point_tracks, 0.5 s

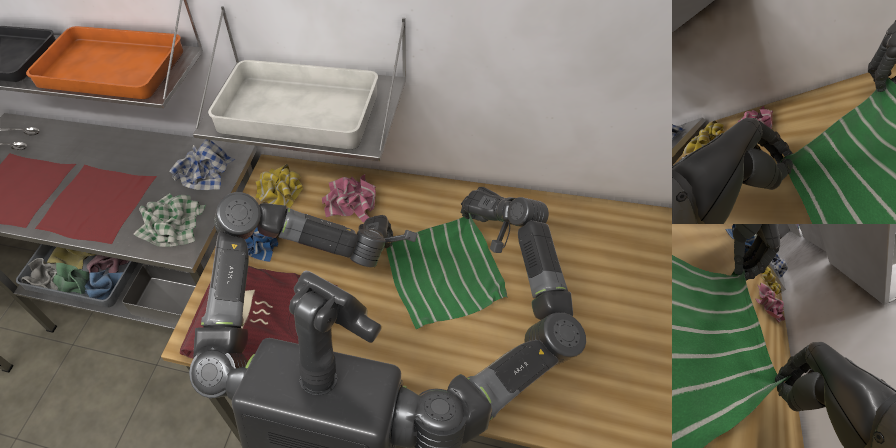R 370 -21 1549, 7 24 97, -83 -52 19, 0, tips 14 47 121, 21 58 126, 4 51 124, -13 49 122, -27 51 110. L 141 46 1527, 33 43 84, 9 87 -49, 0, tips 16 -44 122, 21 -57 126, 5 -55 124, -13 -52 122, -27 -54 110. Base. Camera 1293, -10 -62 -78
0: (479.1, 203.2, 1.433)
1: (474.8, 217.0, 1.547)
2: (468.3, 213.2, 1.551)
3: (0.014, 0.047, 0.121)
4: (0.021, 0.058, 0.126)
5: (0.004, 0.051, 0.124)
6: (-0.013, 0.049, 0.122)
7: (-0.027, 0.051, 0.110)
10: (375.5, 220.7, 1.427)
11: (388.4, 243.7, 1.522)
12: (387.4, 237.1, 1.532)
13: (0.016, -0.044, 0.122)
14: (0.021, -0.057, 0.126)
15: (0.005, -0.055, 0.124)
16: (-0.013, -0.052, 0.122)
17: (-0.027, -0.054, 0.110)
base: (0.000, 0.000, 0.000)

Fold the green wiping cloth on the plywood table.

0: (486.8, 208.1, 1.389)
1: (482.2, 222.4, 1.503)
2: (475.3, 218.9, 1.507)
3: (0.017, 0.060, 0.116)
4: (0.020, 0.042, 0.120)
5: (0.004, 0.049, 0.123)
10: (380.3, 227.8, 1.380)
11: (393.0, 250.1, 1.477)
12: (391.6, 243.3, 1.486)
13: (0.017, -0.058, 0.116)
14: (0.020, -0.046, 0.121)
15: (0.005, -0.052, 0.123)
